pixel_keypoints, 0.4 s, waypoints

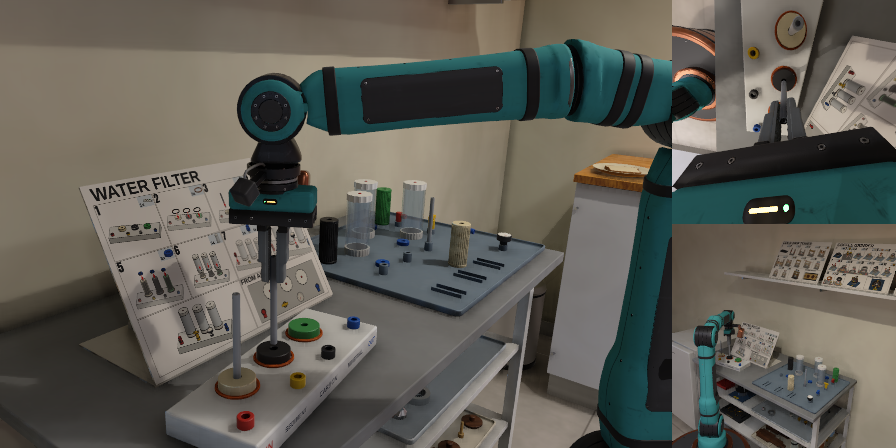R -86 66 799, -3 96 29, -100 -6 8, 9. Camera 461, 4 -96 -28

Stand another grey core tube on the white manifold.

R437449502446575502429573502
